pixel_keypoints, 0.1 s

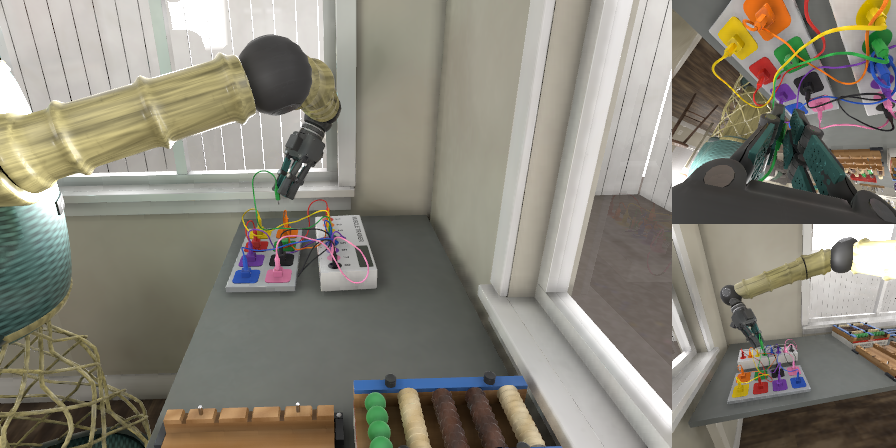R -129 -89 1156, -43 90 -4, 68 29 -67, 11. Camera 574, -2 -91 -41

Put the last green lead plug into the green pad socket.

R469416529446475520451479527
